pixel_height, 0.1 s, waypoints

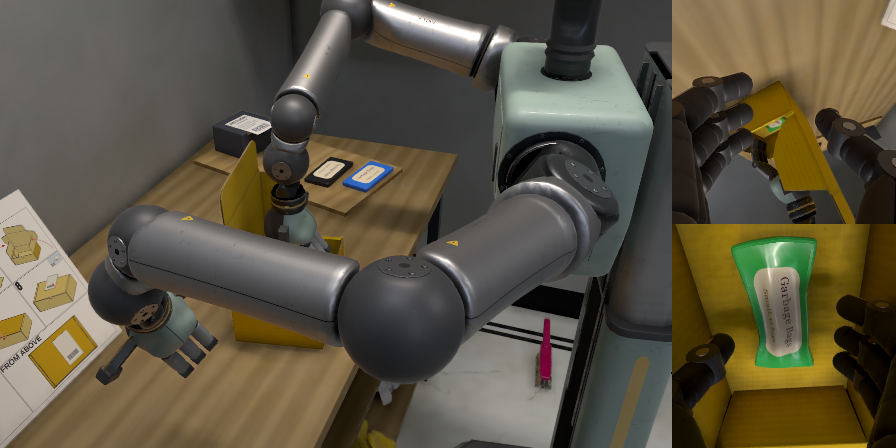R -93 733 983, 0 100 0, 99 0 -16, 72, tips 0 -46 145, 23 44 146, 0 44 147, -23 44 146. L -234 627 699, -1 82 58, -77 -38 52, 45, tips 0 32 145, 23 -30 147, 0 -30 147, -23 -30 147. Base. Camera 799, -1 54 84, 100 2 0

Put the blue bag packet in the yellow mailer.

R296251110500501500510t500494500i500506500m500506500r500506500 L175336172500500500499t500500500i500501500m500500500r500501500 B499500500
